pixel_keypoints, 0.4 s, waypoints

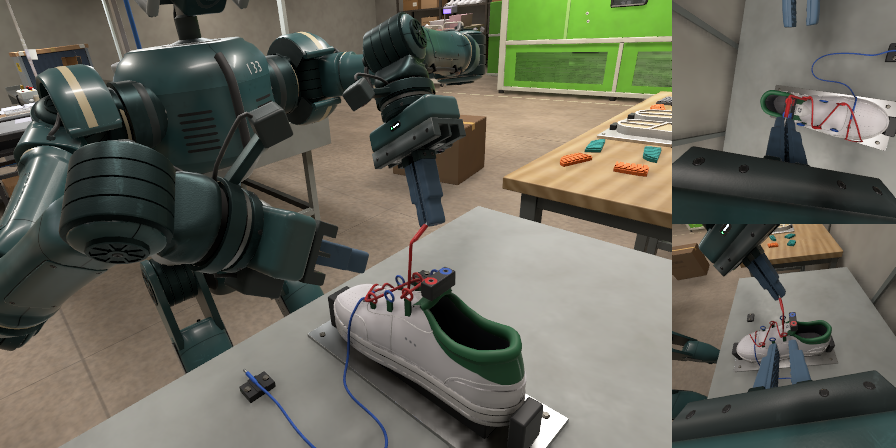R 9 32 416, 69 22 69, 68 15 -72, 15. L 108 -10 494, 18 97 -14, -48 21 85, 2. Base. Camera 447, -11 -89 -44

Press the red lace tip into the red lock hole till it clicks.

R332345311460414357486420347 L562282444550422359562411366
